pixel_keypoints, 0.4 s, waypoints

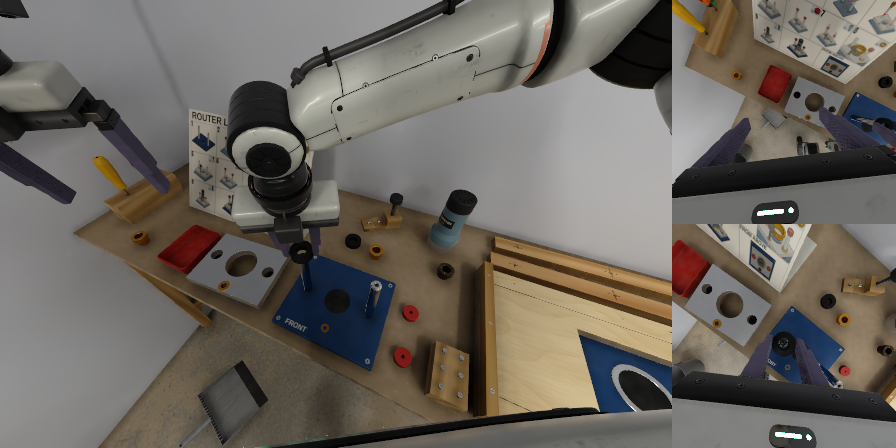R -66 44 420, -3 47 88, 99 -8 7, 43. L -349 -56 351, -4 52 85, 98 -13 13, 128. Base. Head -6 47. Camera 514, 0 -68 -73

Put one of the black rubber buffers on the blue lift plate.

R455490515449539512479535511 B500500500
